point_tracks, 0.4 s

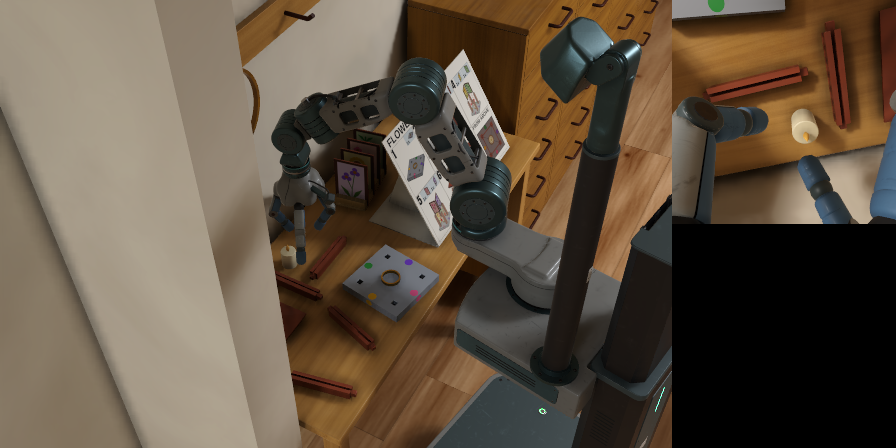R -72 0 1855, 7 72 69, -100 4 5, 44, tips 0 -31 157, 124 0 138, 0 31 158, -124 0 138. Base. Camera 2224, -6 -71 -70
0: (297.6, 183.0, 1.772)
1: (317.0, 222.4, 1.854)
2: (288.6, 223.7, 1.857)
3: (0.000, -0.031, 0.157)
4: (0.124, 0.000, 0.138)
5: (0.000, 0.031, 0.158)
6: (-0.124, 0.000, 0.138)
base: (0.000, 0.000, 0.000)

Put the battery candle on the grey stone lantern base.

0: (280.6, 197.5, 1.807)
1: (299.9, 236.3, 1.887)
2: (272.3, 235.9, 1.894)
3: (0.000, -0.032, 0.157)
5: (0.000, 0.031, 0.157)
